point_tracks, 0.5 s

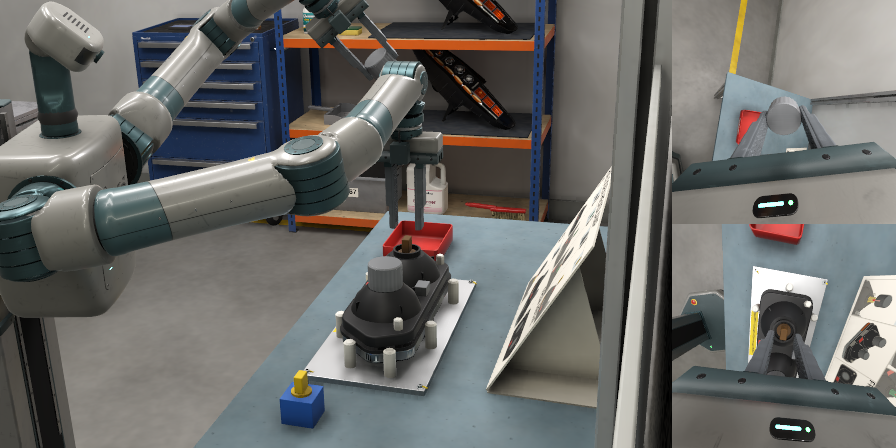R 129 -5 1687, 5 94 35, 95 7 -31, 36. L 93 -341 1949, 65 60 47, 75 -62 -24, 58. Camera 775, -5 -93 -35
0: (404.1, 157.6, 1.645)
1: (390.7, 219.5, 1.696)
2: (420.6, 221.5, 1.678)
10: (342.2, 22.6, 1.892)
11: (392.6, 49.9, 1.940)
12: (364.9, 74.3, 1.958)

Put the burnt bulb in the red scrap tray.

0: (404.1, 157.9, 1.646)
1: (390.6, 219.6, 1.698)
2: (420.5, 221.7, 1.680)
10: (341.6, 22.9, 1.892)
11: (390.4, 51.5, 1.941)
12: (366.4, 72.9, 1.957)
